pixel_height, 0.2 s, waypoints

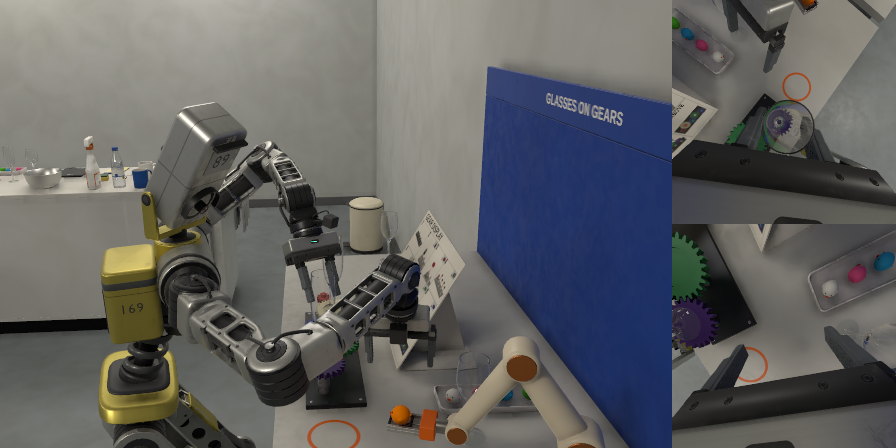R 116 626 1054, 5 97 25, 99 0 -17, 107. L -36 523 1140, 24 87 -44, -88 0 -48, 49. Base. Camera 769, -1 31 95, 100 2 0

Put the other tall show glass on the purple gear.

R399357144 L322294243500500500498 B500500500
